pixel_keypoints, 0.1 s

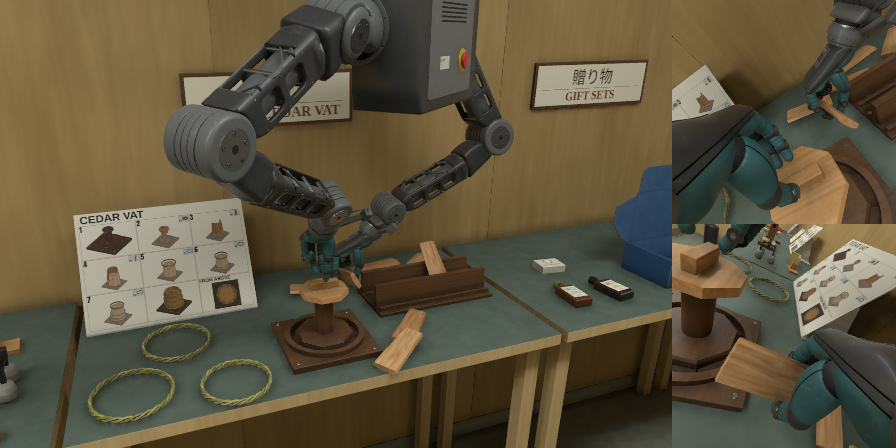R 26 152 1418, -3 98 19, -100 -2 -8, 9, tips 15 34 123, 24 58 124, 6 59 124, -10 43 55. L -31 108 1229, 4 94 35, 37 31 -88, 26, tips 15 -26 124, 23 -67 126, 6 -67 125, -10 -40 66. Base. Camera 692, -1 -94 -33

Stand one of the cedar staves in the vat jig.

R511514499513581499505581499t501507498i500498499m500495498r500500500 L476488508485567506476556510t500500500i500500500m500500500r500500500 B500500500
